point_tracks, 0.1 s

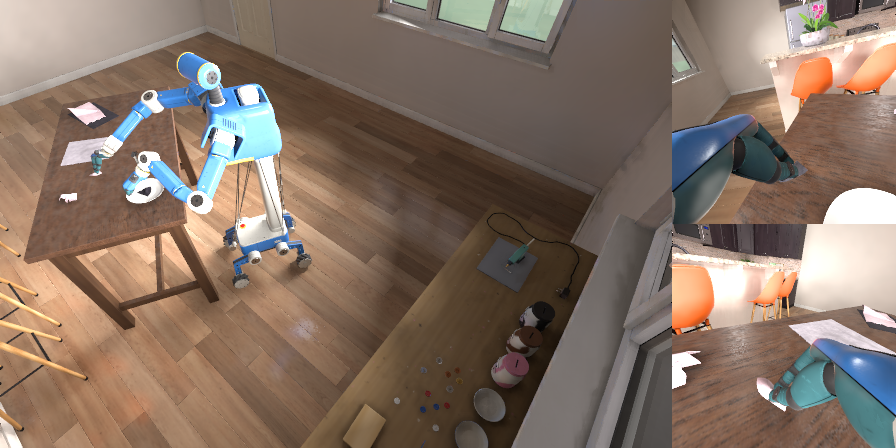R -1376 -306 2007, -29 90 32, -84 -40 36, 0, tips 17 38 125, 16 52 126, 6 44 64. L -1024 -160 1743, -44 43 79, 40 -70 60, 0, tips 16 -40 126, 16 -54 126, 6 -44 67. Base. Camera 1362, 0 -65 -76
0: (97.0, 149.5, 1.969)
1: (96.5, 170.4, 2.004)
2: (94.5, 169.2, 2.011)
3: (0.017, 0.038, 0.125)
4: (0.016, 0.052, 0.126)
5: (0.006, 0.044, 0.064)
10: (129.3, 178.1, 1.649)
11: (131.3, 189.6, 1.749)
12: (128.3, 192.1, 1.737)
13: (0.016, -0.040, 0.126)
14: (0.016, -0.054, 0.126)
15: (0.006, -0.044, 0.067)
base: (0.000, 0.000, 0.000)

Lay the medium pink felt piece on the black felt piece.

0: (96.6, 145.2, 1.945)
1: (96.7, 166.5, 1.979)
2: (94.4, 165.4, 1.986)
3: (0.016, 0.046, 0.123)
4: (0.017, 0.045, 0.124)
5: (0.006, 0.045, 0.065)
10: (129.5, 178.0, 1.649)
11: (131.5, 189.5, 1.749)
12: (128.5, 192.0, 1.737)
13: (0.015, -0.048, 0.123)
14: (0.017, -0.045, 0.123)
